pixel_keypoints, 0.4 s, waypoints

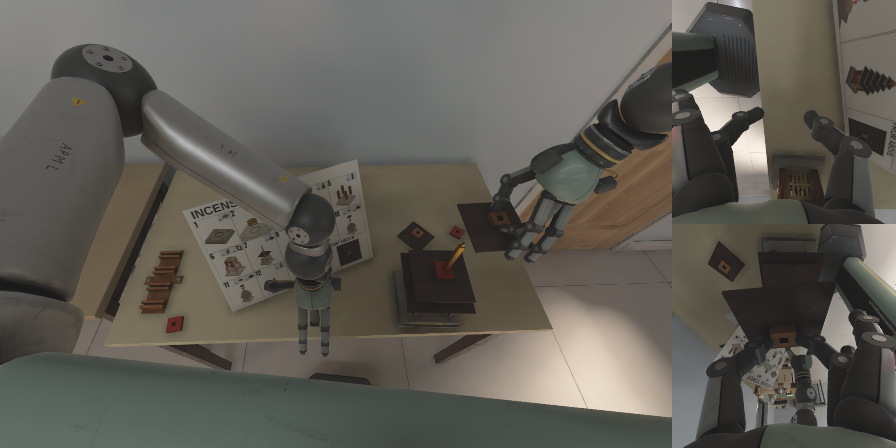R 297 -14 490, -37 56 74, 7 81 -58, 22, tips 0 -21 144, 23 78 145, 0 19 146, -23 78 145. L -43 184 636, 0 57 82, 2 -82 57, 46, tips 0 33 145, 23 -100 132, 0 -31 147, -23 -103 129. Base. Camera 741, 0 -57 -82

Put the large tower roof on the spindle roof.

R698445479634500478638519495t500513495i500500500m500479492r500500500 L477586500481595503480641497t500500500i500496497m500500500r500500500 B500500500
